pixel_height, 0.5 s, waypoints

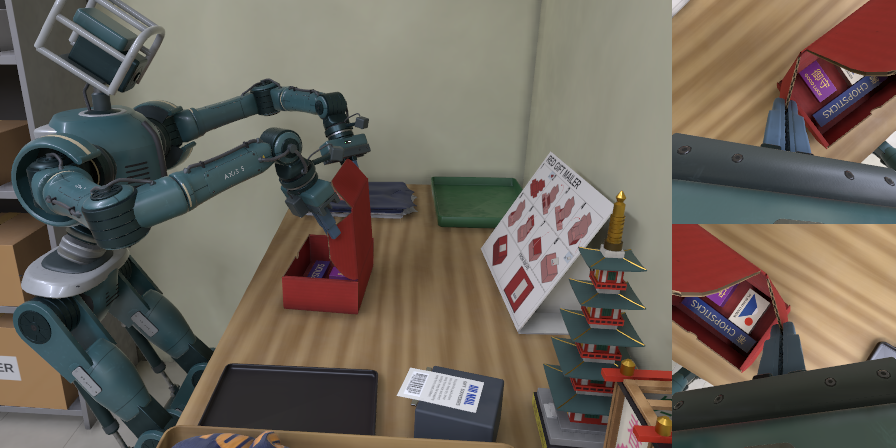R -12 421 1097, 43 87 25, 60 -6 -80, 2. L 47 422 1392, 30 87 -39, -86 6 -51, 2. Base. Camera 617, 0 35 94, 100 1 0

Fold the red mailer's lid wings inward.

R321229189505549488499 L345191188491449489498 B500500500
